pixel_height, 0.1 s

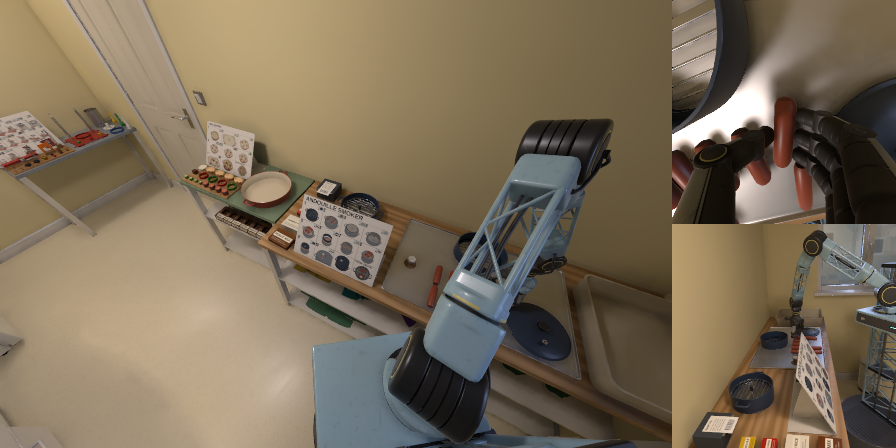R 688 895 420, -1 100 0, 63 0 -77, 24, tips 0 -25 175, 30 23 178, 0 23 178, -30 23 178. Base. Camera 932, 0 74 67, 100 0 0

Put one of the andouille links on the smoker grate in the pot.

R503287076500500500485t500507498i500497499m500497499r500497499 B500500500
